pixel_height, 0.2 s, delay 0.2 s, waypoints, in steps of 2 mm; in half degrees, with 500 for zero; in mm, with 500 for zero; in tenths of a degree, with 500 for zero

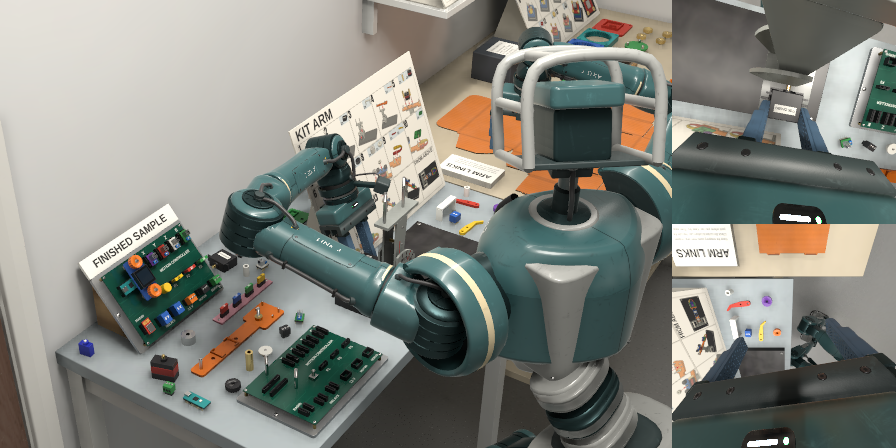R 368 966 1763, 0 100 0, 94 0 -35, 110. L 51 1066 1529, 31 93 -20, -56 1 -83, 39. Base. Camera 1935, 0 54 84, 100 0 0

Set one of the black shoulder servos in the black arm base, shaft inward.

R523146485500500500500 L361258434500500500508 B500500500
